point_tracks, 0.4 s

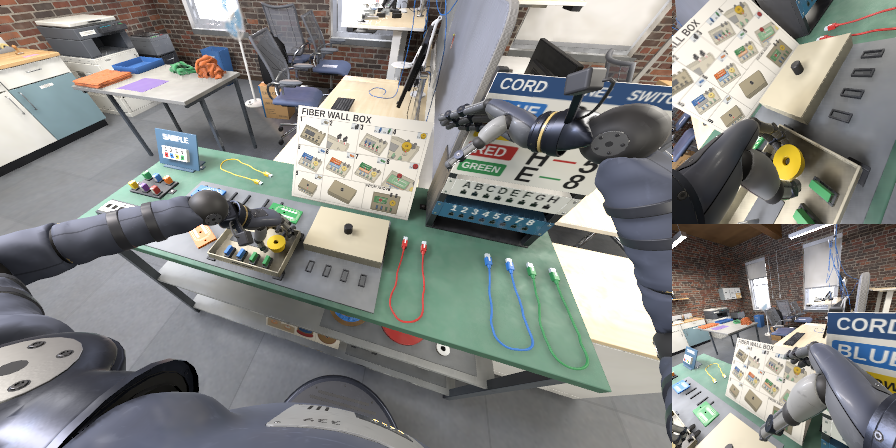R 225 -170 450, -71 22 67, 9 -91 40, 96, tips 15 -12 123, 21 106 124, 4 106 125, -13 107 122, -28 104 102. L -173 51 644, 0 67 75, -73 51 -45, 52, tips 15 -13 124, 24 -80 125, 6 -79 125, -10 -43 56, -22 -42 51. Base. Camera 562, 0 -65 -76
0: (523.2, 103.7, 0.369)
1: (450.5, 161.6, 0.427)
2: (444.3, 117.4, 0.473)
3: (0.015, -0.012, 0.123)
4: (0.021, 0.106, 0.124)
5: (0.004, 0.106, 0.125)
6: (-0.013, 0.107, 0.122)
7: (-0.028, 0.104, 0.102)
10: (264.9, 211.4, 0.554)
11: (263.9, 247.8, 0.628)
12: (285.2, 234.1, 0.660)
13: (0.015, -0.013, 0.124)
14: (0.024, -0.080, 0.125)
15: (0.006, -0.079, 0.125)
16: (-0.010, -0.043, 0.056)
17: (-0.022, -0.042, 0.051)
base: (0.000, 0.000, 0.000)

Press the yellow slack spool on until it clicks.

0: (523.3, 103.6, 0.369)
1: (450.5, 161.6, 0.427)
2: (444.3, 117.3, 0.473)
10: (264.5, 210.0, 0.551)
11: (263.1, 247.0, 0.624)
12: (285.4, 232.8, 0.657)
13: (0.015, -0.012, 0.124)
14: (0.024, -0.081, 0.125)
15: (0.006, -0.081, 0.125)
16: (-0.010, -0.041, 0.062)
17: (-0.021, -0.040, 0.058)
